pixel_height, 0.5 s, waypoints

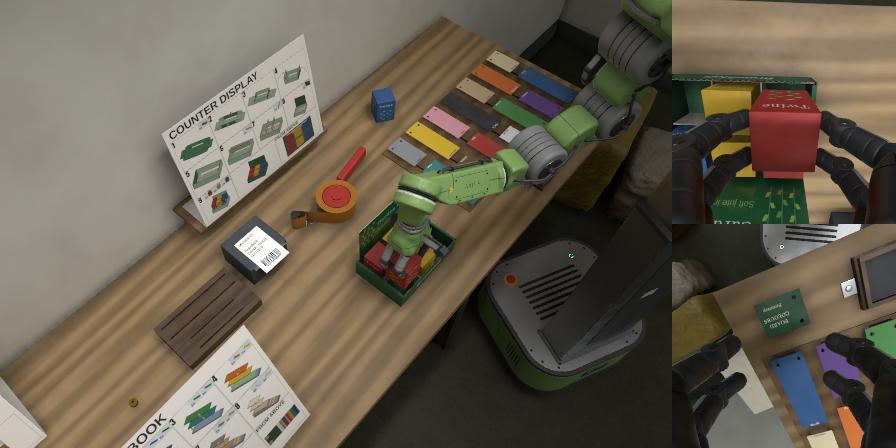R 736 1136 1220, 0 100 1, -88 0 -47, 69, tips 18 -43 146, 18 42 146, -18 43 147, -18 -43 146. L 147 1135 644, 0 100 0, -66 0 -75, 50, tips 18 33 146, 18 -33 146, -18 -33 146, -18 33 146. Base. Camera 1272, -1 84 55, 100 1 0

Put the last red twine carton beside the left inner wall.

R601079137500501500501t500501500i500500500m500500500r500499500 L400272088509500492486t500489498i500517496m500517496r500482496 B500500500
